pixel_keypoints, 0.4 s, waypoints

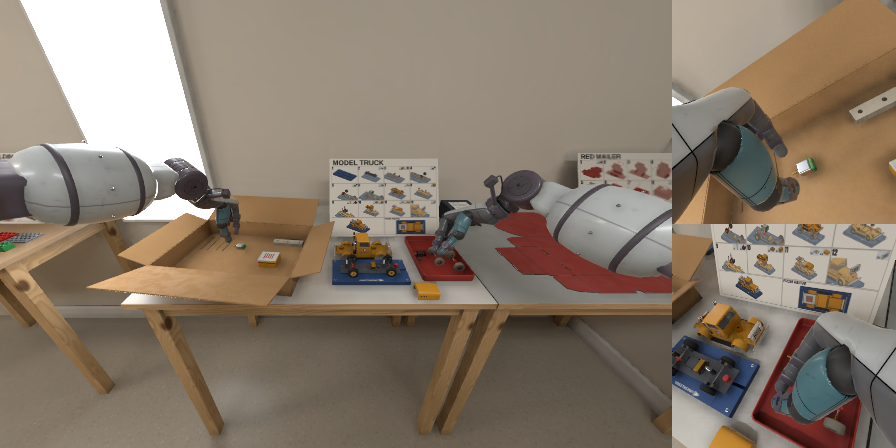R 303 72 693, -54 84 6, -20 -19 96, 0, tips 21 44 153, 25 65 155, 9 54 93. L -349 30 788, 0 88 47, -5 47 -88, 17, tips 22 -32 153, 23 -85 154, 9 -55 93. Base. Head 0 28. Camera 471, 0 -88 -47

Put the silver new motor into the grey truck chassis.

R624484500t500504499i500498499m500500500 L394474533399527525405516535t500500501i499500501m500500500 B500500500
